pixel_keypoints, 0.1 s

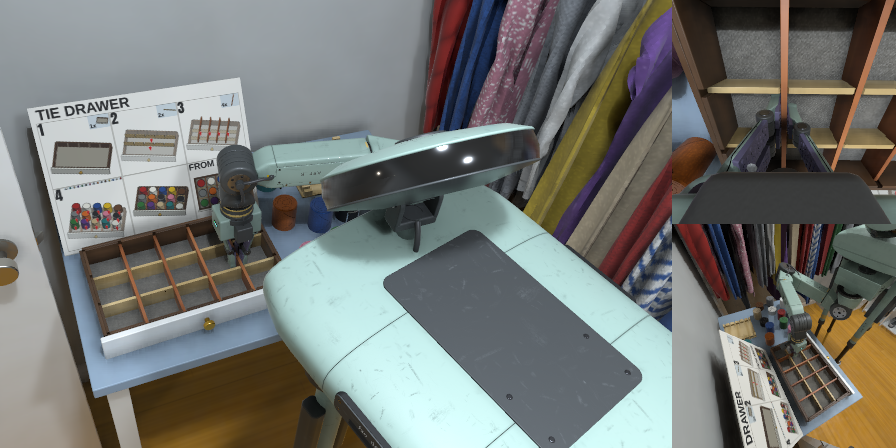R -207 72 1336, -12 69 72, -89 25 -38, 5. Base. Camera 1056, 12 -69 -72

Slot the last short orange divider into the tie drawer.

R400491501409546503391554499
